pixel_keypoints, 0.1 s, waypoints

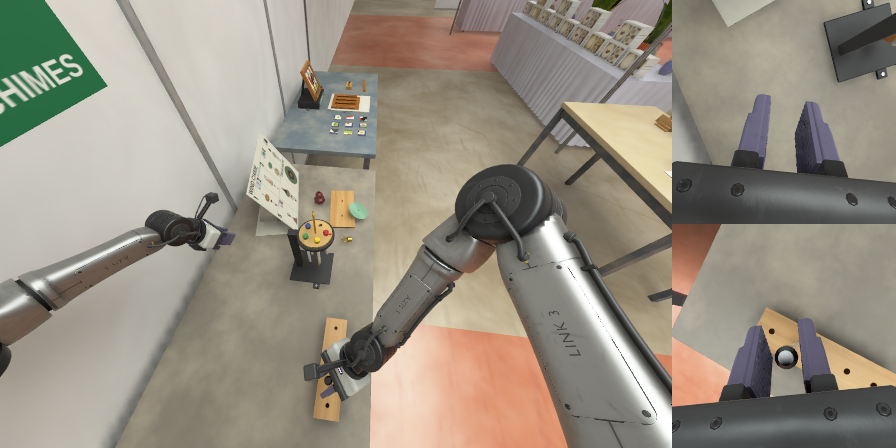R -23 359 509, -56 71 42, -49 -69 53, 26. L -342 38 693, 29 17 94, 84 44 -33, 25. Base. Camera 840, 0 -61 -79

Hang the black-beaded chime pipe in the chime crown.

R521697499492744508486723491 L355509500395523497384511502 B501500500
